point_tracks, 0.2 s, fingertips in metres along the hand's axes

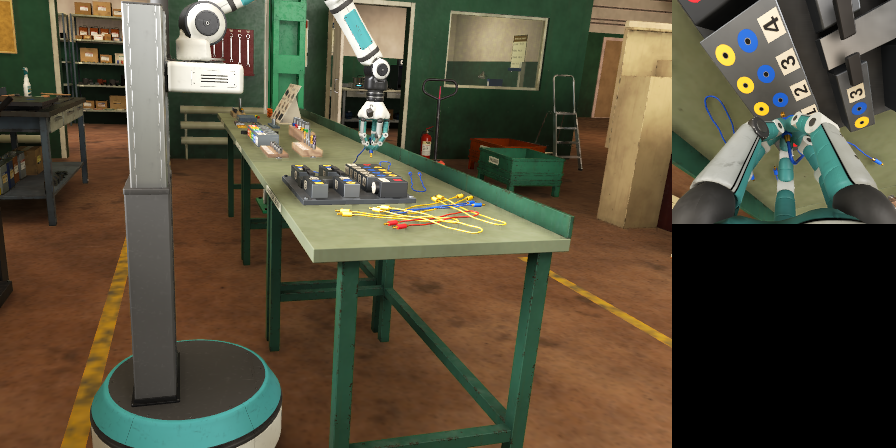R 121 -265 1934, -5 96 27, -41 -27 87, 10, tips 0 -7 147, 11 -1 145, 6 15 150, -7 15 150, -11 -2 147. Base. Camera 1259, 4 -96 -26
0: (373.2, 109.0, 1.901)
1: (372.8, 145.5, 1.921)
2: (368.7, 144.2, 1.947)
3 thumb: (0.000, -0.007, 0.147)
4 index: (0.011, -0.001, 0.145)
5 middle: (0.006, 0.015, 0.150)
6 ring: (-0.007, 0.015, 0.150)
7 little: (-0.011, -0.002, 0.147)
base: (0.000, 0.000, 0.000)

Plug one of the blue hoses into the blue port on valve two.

0: (373.2, 112.4, 1.903)
1: (372.3, 148.7, 1.926)
2: (369.6, 147.8, 1.944)
3 thumb: (0.000, 0.012, 0.134)
4 index: (0.007, -0.003, 0.144)
5 middle: (-0.003, 0.001, 0.142)
6 ring: (0.003, 0.001, 0.142)
7 little: (-0.007, -0.003, 0.145)
